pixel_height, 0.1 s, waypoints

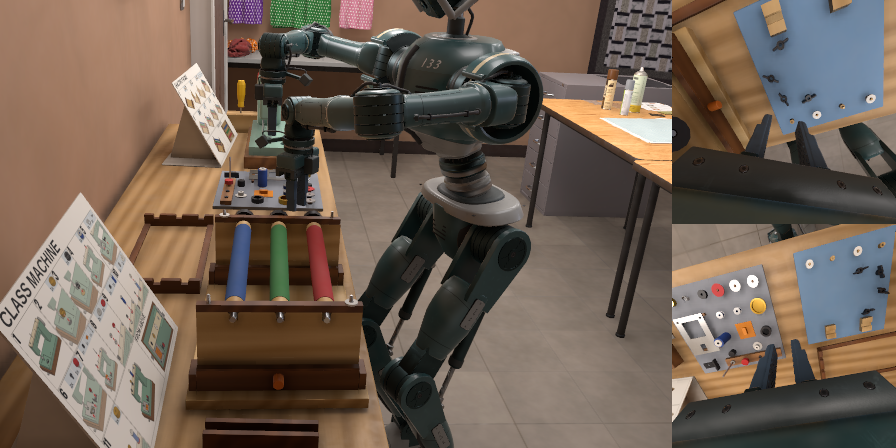R -141 419 1699, 0 100 -1, 8 -1 -100, 21. L -61 517 1428, 0 100 0, 45 0 89, 34. Base. Camera 651, 2 37 93, 100 -5 0

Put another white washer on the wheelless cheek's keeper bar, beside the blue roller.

R271128232 L312210098501519500500 B500500500
